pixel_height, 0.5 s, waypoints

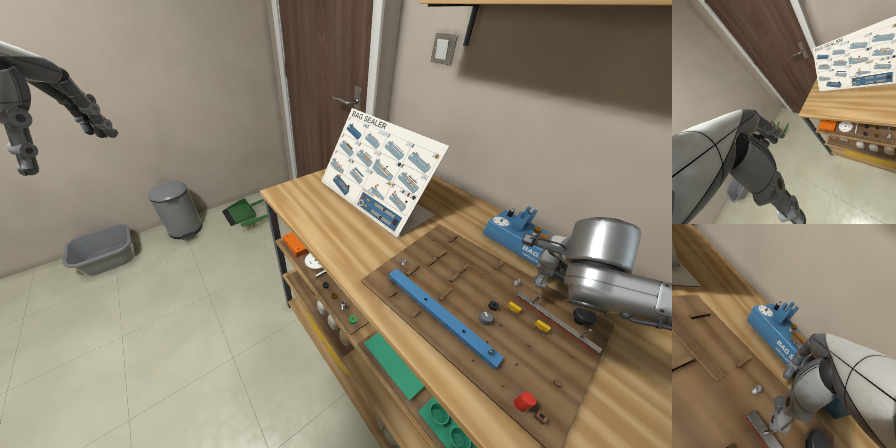R 480 495 401, 3 100 3, 60 -4 80, 16, tips 16 28 123, 18 74 124, 7 47 80, -11 44 71. L -374 155 357, 0 100 0, -6 0 -100, 104, tips 9 10 133, 25 -112 135, 6 -113 135, -11 -113 131. Base. Camera 569, 0 65 76, 100 0 0

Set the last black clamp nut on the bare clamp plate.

R508292052500424501499t500500500i500500500m500500500r500500500 L071144414500500500500 B500500500
